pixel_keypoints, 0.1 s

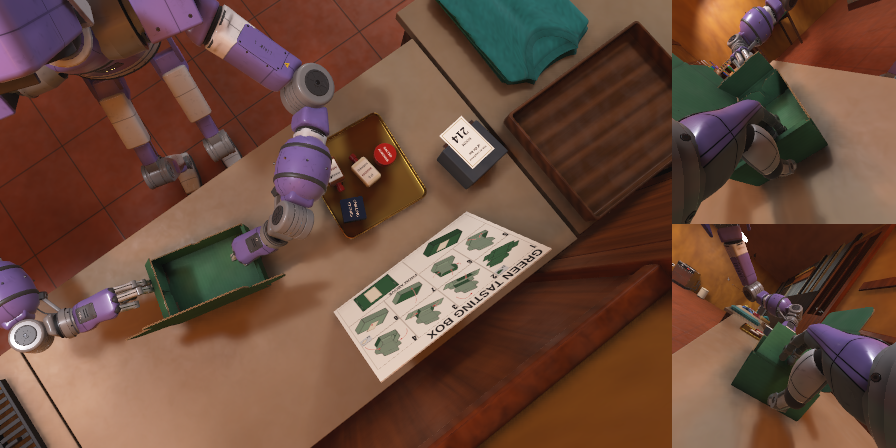R -454 157 1083, 57 -12 82, 72 -40 -56, 57, tips 15 11 124, 24 82 126, 6 83 125, -10 40 66. L -200 58 1134, -5 20 98, 92 -38 12, 26, tips 15 -26 124, 24 -67 125, 6 -67 125, -9 -39 67. Base. Camera 1179, 0 -15 -99

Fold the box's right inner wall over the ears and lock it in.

R266612504308601505326584502t500500500i500501500m500500500r500500500 L410525512425530511410539512t500500500i500500500m500500500r499497510 B500500500
